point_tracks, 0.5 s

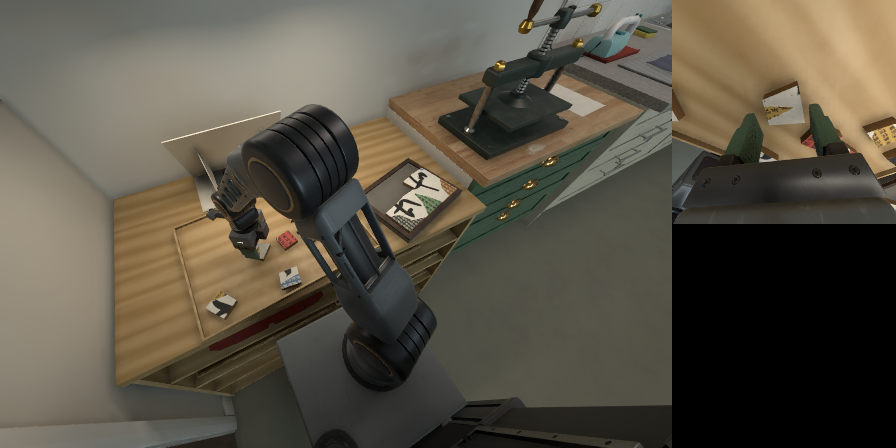R -224 57 717, 0 59 81, 14 -80 58, 58. Base. Head -27 54. Camera 666, 0 -59 -81
0: (242.4, 217.4, 0.620)
1: (250.2, 255.7, 0.694)
2: (259.3, 231.9, 0.740)
base: (0.000, 0.000, 0.000)
head: (-0.476, 0.943)

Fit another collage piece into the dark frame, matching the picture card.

0: (242.5, 218.9, 0.624)
1: (250.1, 256.7, 0.698)
2: (259.3, 233.0, 0.744)
